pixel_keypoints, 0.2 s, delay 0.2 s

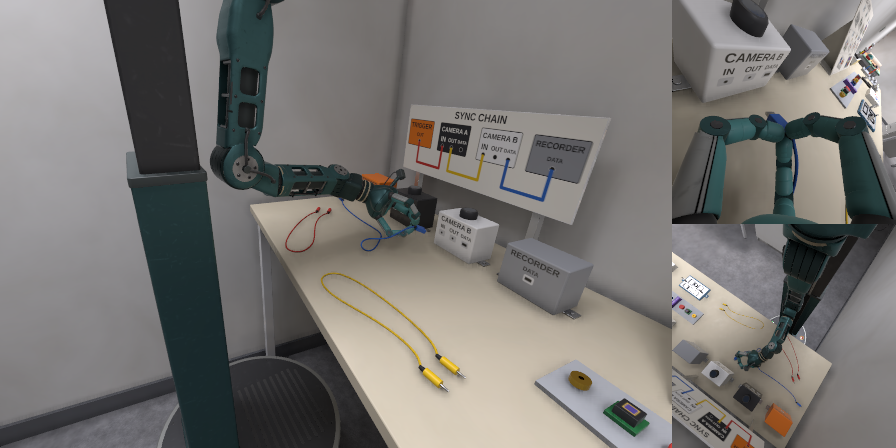R 206 6 783, 73 58 -35, -54 19 -82, 5, tips 0 -9 134, 10 6 137, -11 7 138. Base. Camera 377, 4 -92 -38

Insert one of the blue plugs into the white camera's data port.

R552492433599522427597524432t500501500i493496494m509495494
